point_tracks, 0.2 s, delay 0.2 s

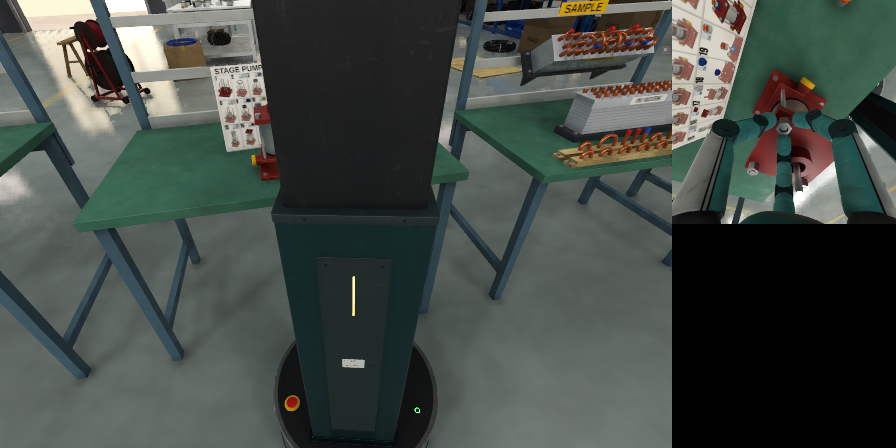R -153 -405 1073, 2 81 59, 20 58 -79, 24, tips 0 -20 153, 18 10 152, -18 10 153. Base. Camera 1328, -3 -79 -62
0: (283.3, 56.3, 1.002)
1: (287.0, 95.4, 1.091)
2: (288.1, 99.2, 1.056)
3: (0.000, -0.020, 0.153)
4: (0.018, 0.010, 0.152)
5: (-0.018, 0.010, 0.153)
base: (0.000, 0.000, 0.000)

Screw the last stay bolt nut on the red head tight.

0: (283.7, 56.3, 1.002)
1: (287.6, 96.5, 1.081)
2: (288.1, 98.3, 1.065)
3: (0.000, -0.016, 0.152)
4: (0.011, 0.006, 0.153)
5: (-0.011, 0.006, 0.153)
